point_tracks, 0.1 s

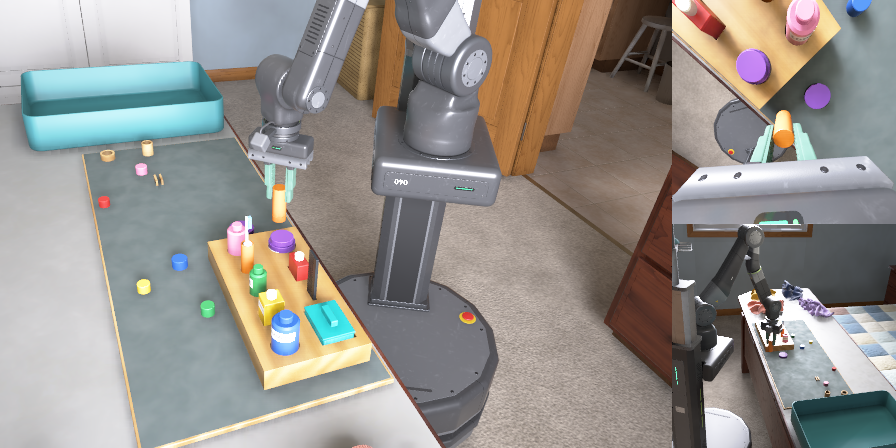R -107 -59 1146, -8 83 55, -96 -20 18, 26. Base. Camera 1400, 8 -83 -55
0: (280.4, 134.8, 1.080)
1: (290.3, 194.5, 1.142)
2: (267.5, 189.8, 1.150)
base: (0.000, 0.000, 0.000)

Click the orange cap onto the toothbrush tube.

0: (278.7, 112.8, 1.040)
1: (285.9, 175.6, 1.102)
2: (268.3, 171.7, 1.109)
